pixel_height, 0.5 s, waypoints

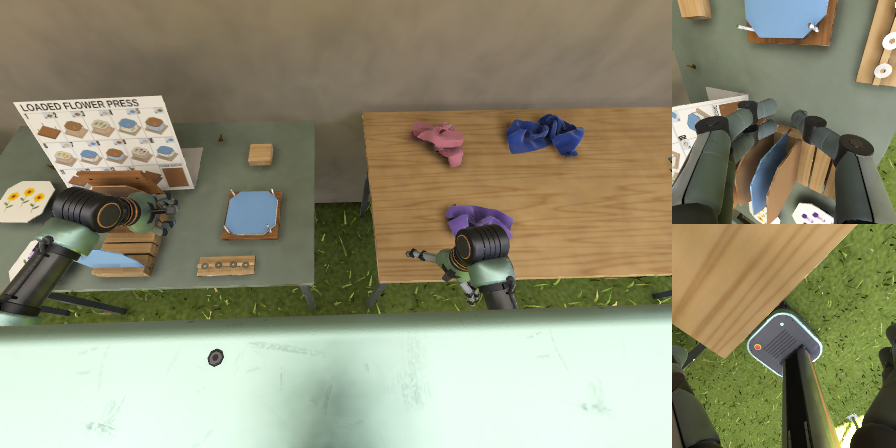R 277 708 195, 1 100 0, 77 -1 -64, 126, tips 0 -98 130, 12 96 133, -12 96 132. L -436 625 341, -1 89 45, 1 45 -89, 14, tips 0 16 146, 12 -14 147, -12 -15 147. Base. Camera 803, 0 89 45, 100 0 0

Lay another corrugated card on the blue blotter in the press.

R438276095i500501499m500501499 L087201206446500500501t500501499i500499500m500499500 B500500500
